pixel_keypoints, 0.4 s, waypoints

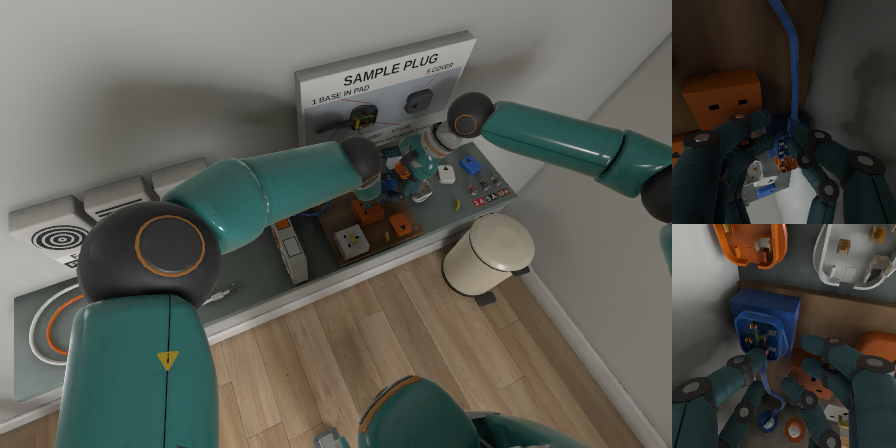R 105 -88 718, -49 38 79, 46 88 -13, 31, tips 0 -25 146, 12 23 147, -12 23 146. L 65 -85 698, 15 1 99, -35 -93 7, 17, tips 0 17 146, 12 -20 149, -12 -15 147. Base. Camera 633, 5 -48 -88

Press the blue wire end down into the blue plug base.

R587389464544425470553450469t500507500i500495500m500496500 L515455411516446428525481426t500507500i500496498m500492500 B500500500
